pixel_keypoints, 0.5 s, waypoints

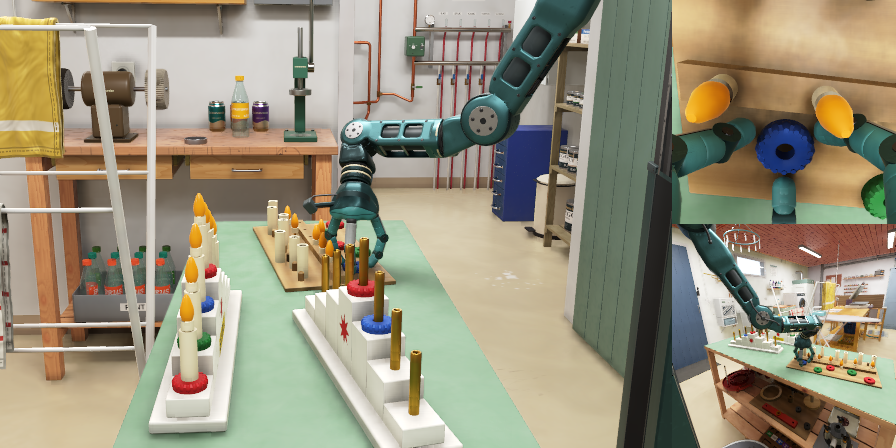R 35 74 1500, 0 97 25, 17 -25 95, 49, tips 0 -32 153, 29 17 152, -29 17 152. Base. Camera 479, 1 -97 -25

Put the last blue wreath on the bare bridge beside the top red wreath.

R518470501514565505519552497t500508500i494497501m505497501 B500500500
